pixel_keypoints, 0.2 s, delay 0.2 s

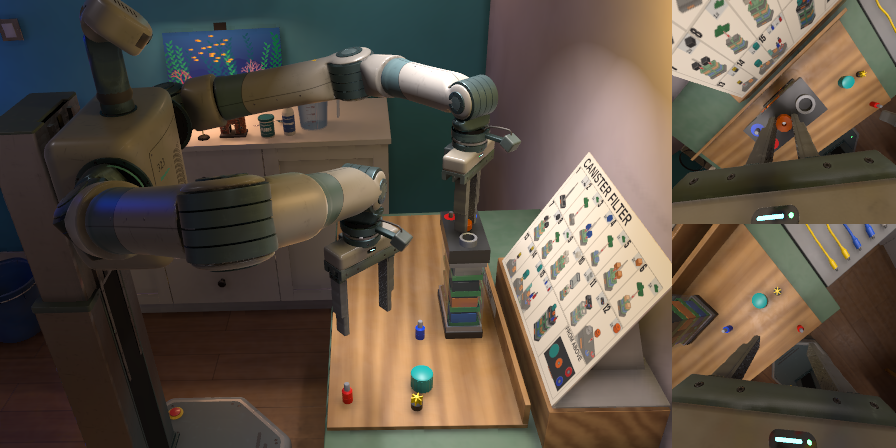R 51 163 1130, 5 85 52, -78 36 -51, 88. L 258 -5 1257, 6 85 52, -58 45 -67, 28. Base. Camera 1720, -5 -85 -52

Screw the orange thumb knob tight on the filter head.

R525552500 L630415500621504498634485503 B500500500
